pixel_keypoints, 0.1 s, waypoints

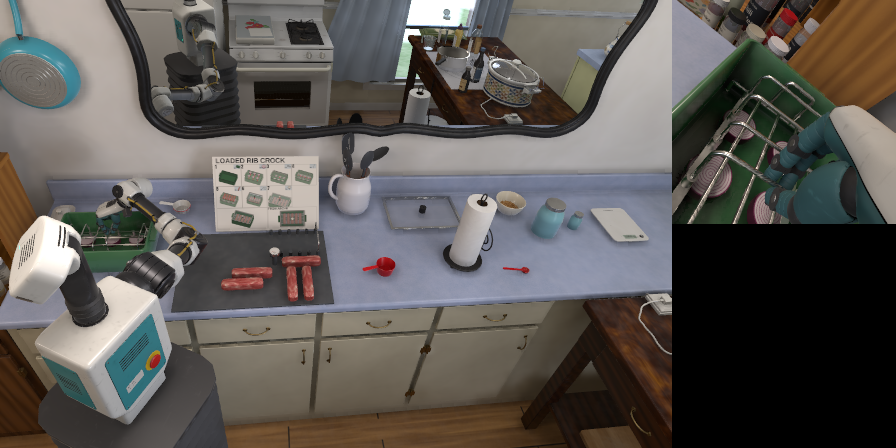R -826 23 1687, -22 74 63, -97 -8 -25, 0, tips 15 38 125, 24 53 126, 7 53 126, -10 42 60, -22 41 54. Base. Camera 1312, 7 -74 -66

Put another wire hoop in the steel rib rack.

R273473504278511503275510505t500507498i499497499m499497499r500500500l500500500 B500500500
